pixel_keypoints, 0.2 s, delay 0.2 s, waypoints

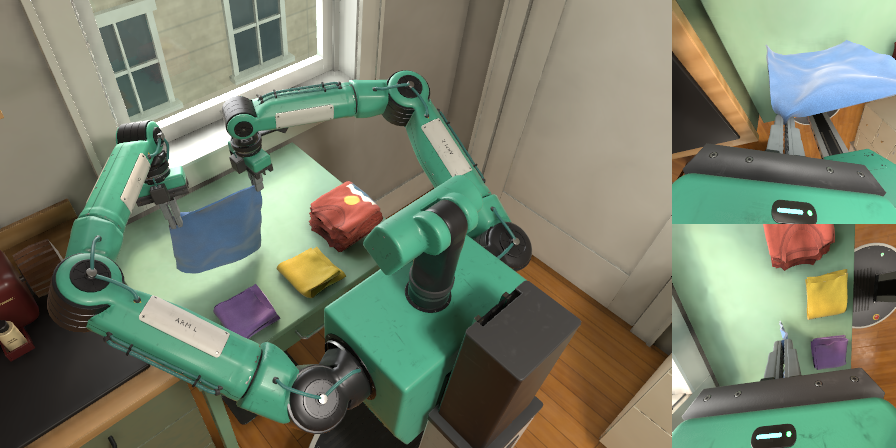R -193 -97 1297, 6 63 77, 65 57 -51, 3. L -361 -5 1194, 17 80 58, 95 -28 10, 4. Base. Camera 1912, 1 -67 -74

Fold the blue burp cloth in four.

R416390497421440498428449495 L322432497349497494336503493 B500500500
